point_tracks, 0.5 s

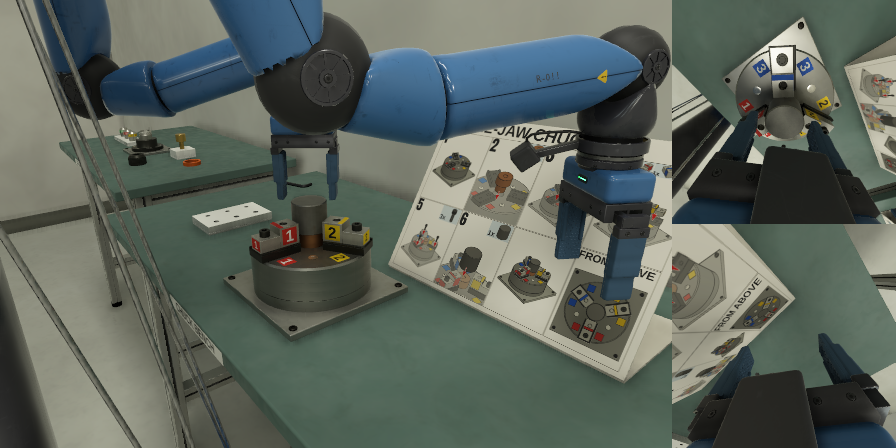R 296 50 562, 3 93 36, 5 35 -93, 94. L -46 -54 773, 3 93 35, 99 1 -12, 72. Base. Camera 398, -3 -93 -35
0: (606.4, 165.3, 0.519)
1: (564.9, 246.4, 0.615)
2: (618.5, 289.6, 0.509)
10: (302.5, 113.4, 0.730)
11: (334.9, 189.6, 0.768)
12: (278.5, 189.3, 0.778)
base: (0.000, 0.000, 0.000)

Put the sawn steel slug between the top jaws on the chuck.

0: (606.3, 165.2, 0.519)
1: (564.9, 246.4, 0.615)
2: (618.4, 289.5, 0.509)
10: (274.8, 101.0, 0.816)
11: (307.4, 167.6, 0.869)
12: (251.7, 172.7, 0.848)
